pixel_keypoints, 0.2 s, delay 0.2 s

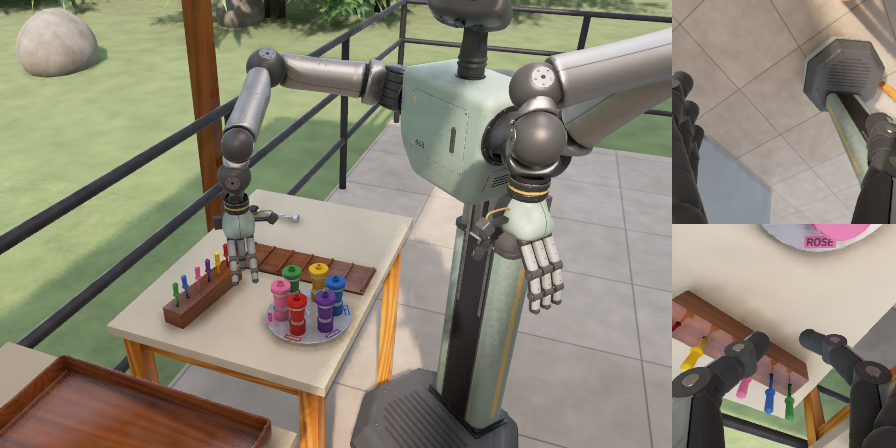R -236 92 1451, -1 86 51, 24 50 -84, 22, tips 0 -20 145, 23 103 129, 0 20 147, -23 102 129. L 282 82 937, -1 86 50, -50 -44 74, 126, tips 0 76 145, 23 -74 147, 0 -74 147, -23 -74 147. Base. Camera 974, 1 -87 -50

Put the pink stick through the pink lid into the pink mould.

R365486520367539519373554518t500498500i500501499m500501500r500500500 L685478500641543500707611500 B500500500
